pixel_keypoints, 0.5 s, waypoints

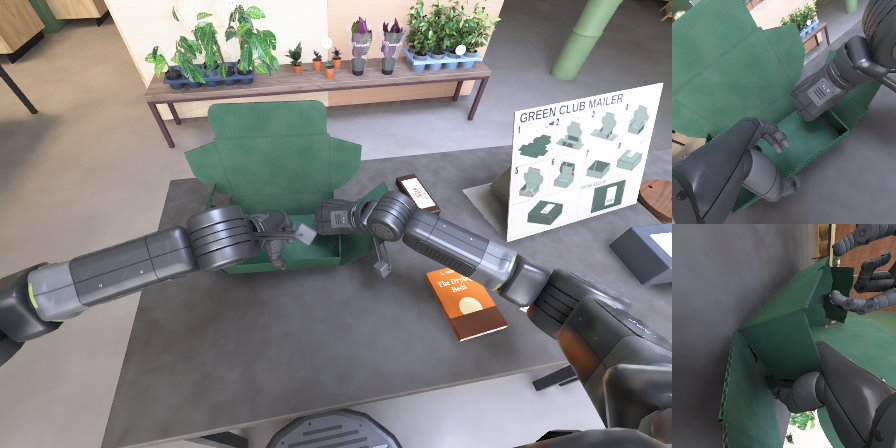R -8 -5 738, -2 -8 100, -100 9 -1, 0, tips 16 37 124, 20 49 125, 6 49 124, -10 43 55, -22 42 51. L -103 53 598, 12 61 78, -3 79 -61, 42, tips 15 -18 124, 24 -75 125, 6 -75 125, -10 -40 66, -22 -39 60. Base. Head -10 48. Camera 595, 1 -64 -77

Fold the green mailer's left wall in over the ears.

R498504514501498512493499512t506531486i499485493m499488493r500500500l501500500 L433504553449577544451534547t500500500i500500500m500500500r500500500l501500499 B500500500
